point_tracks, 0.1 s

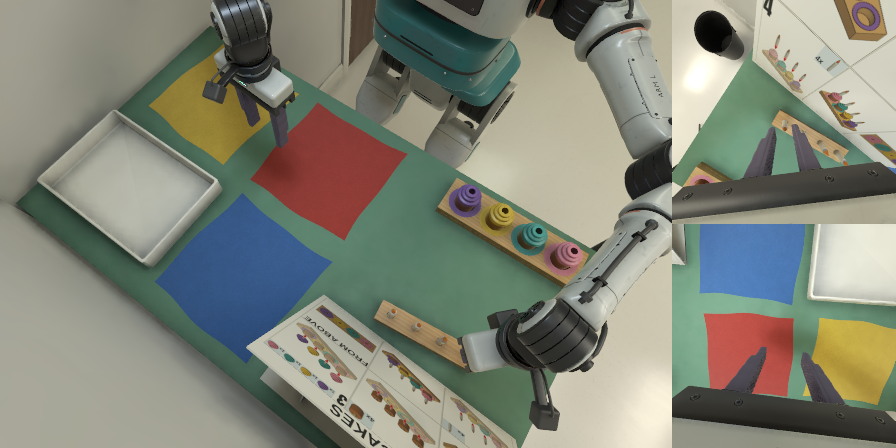R -131 -183 796, -1 36 93, -77 -60 23, 64. L 236 214 687, 0 37 93, -98 17 -7, 29. Base. Camera 1590, 0 -37 -93
0: (256.2, 86.2, 0.684)
1: (282.8, 140.1, 0.787)
2: (251.0, 116.3, 0.806)
10: (505.2, 345.7, 0.575)
11: (463.0, 355.0, 0.685)
12: (491.6, 349.4, 0.688)
base: (0.000, 0.000, 0.000)

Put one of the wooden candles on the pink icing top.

0: (256.2, 86.2, 0.684)
1: (282.9, 140.1, 0.787)
2: (251.0, 116.4, 0.806)
10: (502.1, 345.9, 0.584)
11: (460.9, 354.9, 0.694)
12: (489.2, 349.4, 0.697)
